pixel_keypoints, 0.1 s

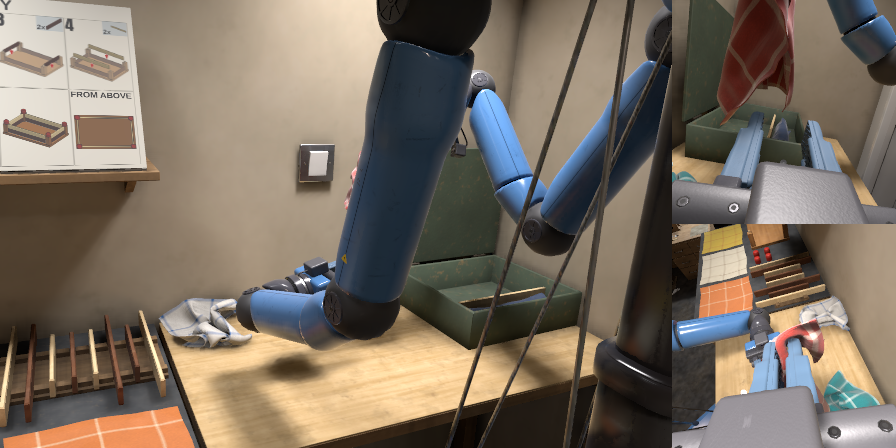R 93 -148 1097, -83 54 -14, -33 -27 91, 10. L 50 81 1094, 84 -31 44, 52 25 -82, 38. Base. Camera 549, 5 -96 -26

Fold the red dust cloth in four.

R595337499548384502543382497 L473596502535569501519555501 B500500500
